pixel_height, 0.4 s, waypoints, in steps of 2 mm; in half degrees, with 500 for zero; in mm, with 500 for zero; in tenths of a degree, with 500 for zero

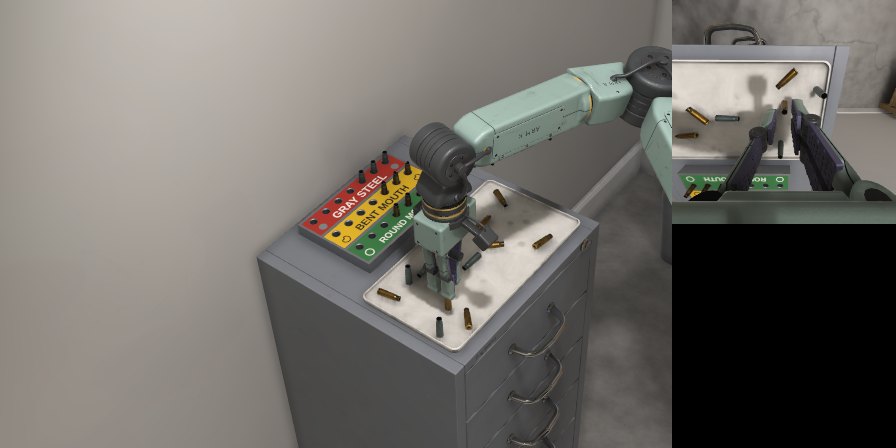R 51 1147 1088, 0 100 0, -66 0 -75, 19. Base. Camera 1998, -7 68 73, 99 10 0

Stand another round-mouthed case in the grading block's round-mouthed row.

R447291410500500500500 B500500500
